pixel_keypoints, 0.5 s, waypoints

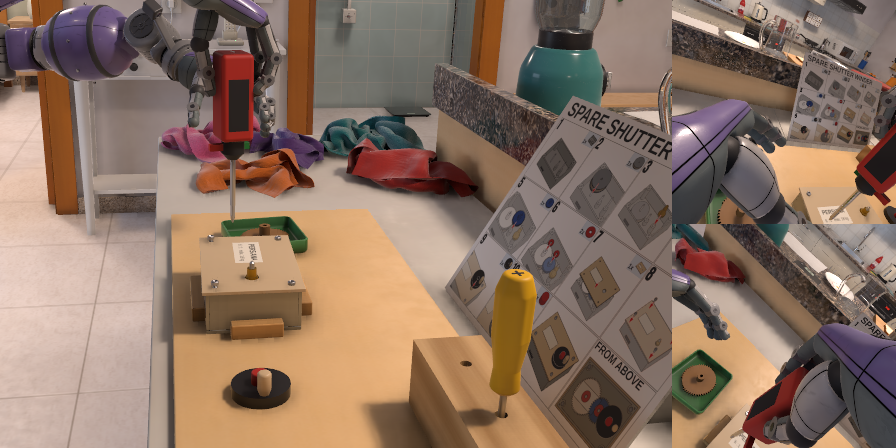R -129 -173 1007, -3 95 31, 90 -10 42, 36, tips 14 20 124, 21 70 125, 3 70 125, -13 70 122. L -150 -149 1146, 15 79 -59, -98 4 -19, 85, tips 15 3 125, 21 -96 126, 4 -97 125, -12 -98 122. Base. Camera 445, 3 -94 -33

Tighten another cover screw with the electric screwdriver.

R373151500358300507390300491t502543482i499476492m501487495r501493498 L388256500358342500429341500t500501500i500500500m500500500r500500500 B500500500
